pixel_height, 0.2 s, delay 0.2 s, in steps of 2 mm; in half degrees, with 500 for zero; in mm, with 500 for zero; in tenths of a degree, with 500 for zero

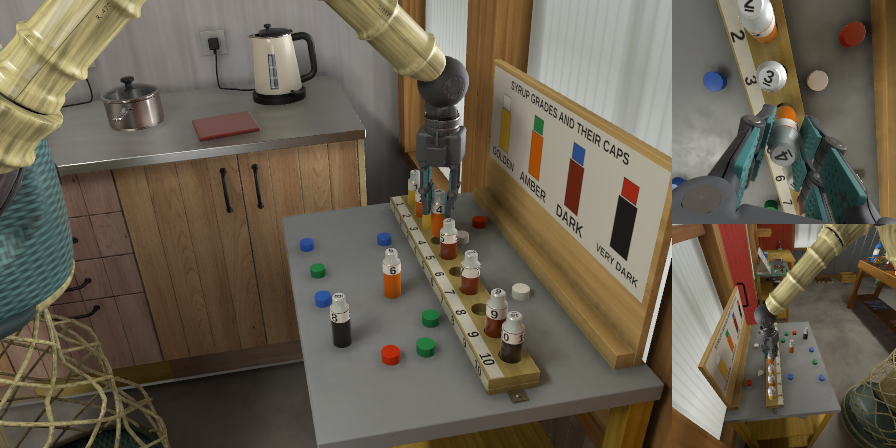R 161 522 1001, -1 100 0, 93 1 -36, 28. Base. Camera 1497, -3 49 87, 100 7 0

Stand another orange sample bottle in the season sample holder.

R438209479500500500490 B500500500
